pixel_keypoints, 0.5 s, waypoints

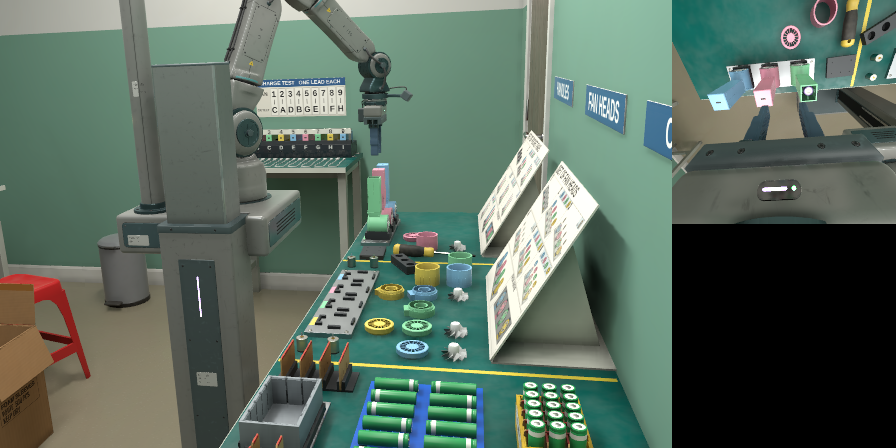R 109 -203 1765, 3 97 24, -20 24 -95, 42. Base. Camera 1285, -4 -97 -24

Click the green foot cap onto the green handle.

R538322499540386499537390499 B383500499
